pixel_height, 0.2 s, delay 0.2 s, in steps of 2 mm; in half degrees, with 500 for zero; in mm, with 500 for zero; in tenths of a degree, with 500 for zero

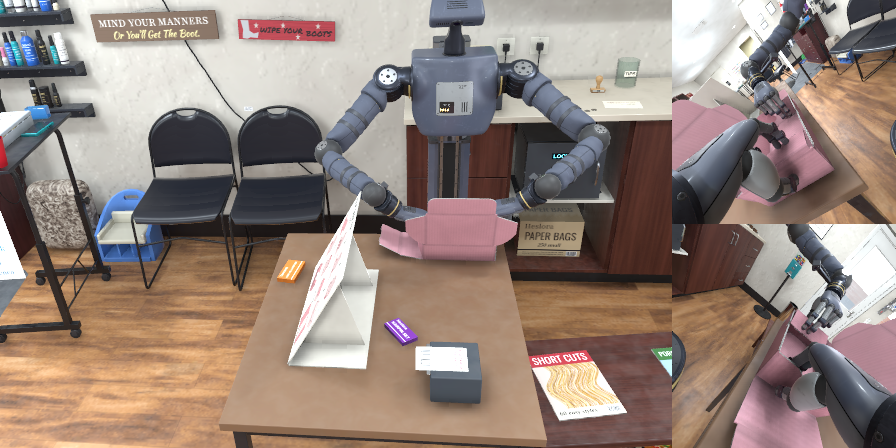R 210 1008 1647, 24 97 -3, 96 -24 -10, 0, tips 14 41 124, 24 53 126, 5 53 124, -10 43 56, -22 42 51. L 407 971 1608, -28 96 3, 95 28 -14, 48, tips 15 -21 124, 24 -83 125, 7 -85 125, -10 -41 62, -22 -40 56. Base. Camera 1828, -3 49 87, 100 6 0

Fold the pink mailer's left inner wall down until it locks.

R422238408501499500500t505533483i494478488m500484491r500500500l501499500 L491234421500500492485t500500500i499509500m500511500r500500500l501500501 B500500500
